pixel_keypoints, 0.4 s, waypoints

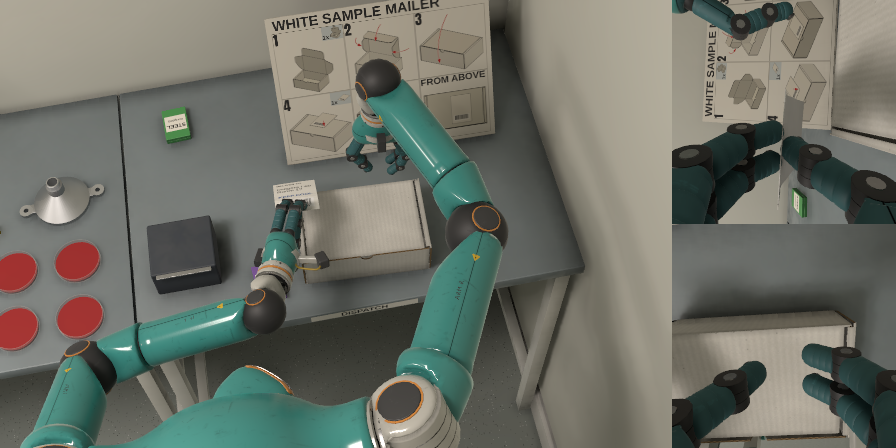R 78 -108 1808, 4 51 86, 99 -11 1, 24, tips 0 -21 146, 12 20 146, -12 20 147. L -69 -21 1749, 19 -68 71, 10 73 67, 0, tips 0 6 145, 12 -8 146, -12 -8 146. Base. Camera 1659, -6 -51 -86

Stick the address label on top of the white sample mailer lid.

R541350500529411500556407500t500500500i500500500m500500500 L506542503520481505519467505t500497498i500502499m500502499 B500500500
